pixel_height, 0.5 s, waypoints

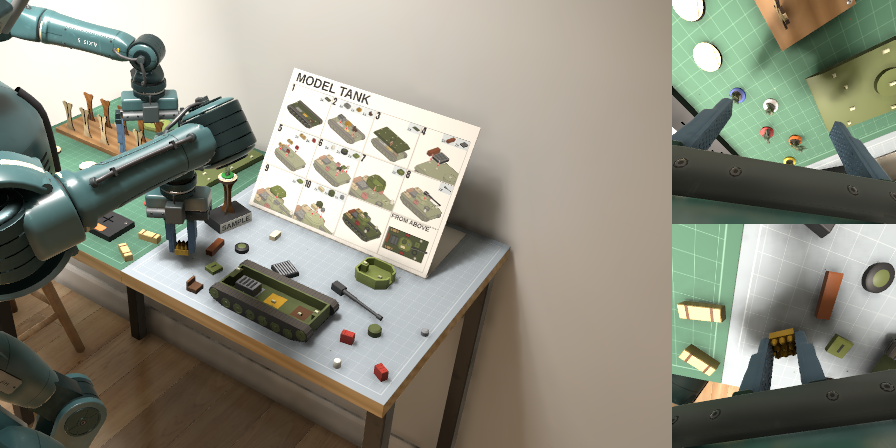R -228 858 1180, 3 100 0, 100 -3 -4, 25. L -332 796 1442, 0 100 -1, 97 1 24, 110. Base. Camera 888, 4 56 83, 100 -7 0

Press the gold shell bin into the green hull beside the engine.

R235251080501537501494 L152146092 B500500500
